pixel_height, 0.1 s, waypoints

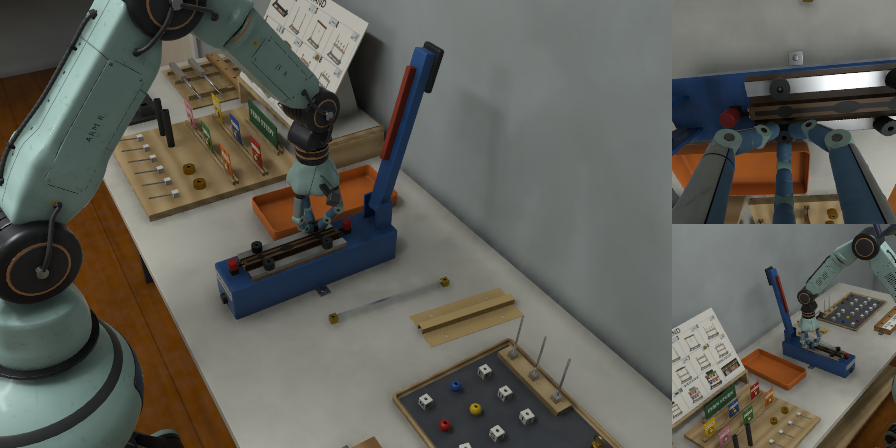R -41 760 965, 0 100 1, -100 0 9, 13, tips 0 -15 146, 13 7 145, -13 8 146. Base. Camera 863, 0 62 78, 100 0 0

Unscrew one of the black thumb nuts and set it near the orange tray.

R313221104500437500487t500511495i487493493m515490491 B500500500
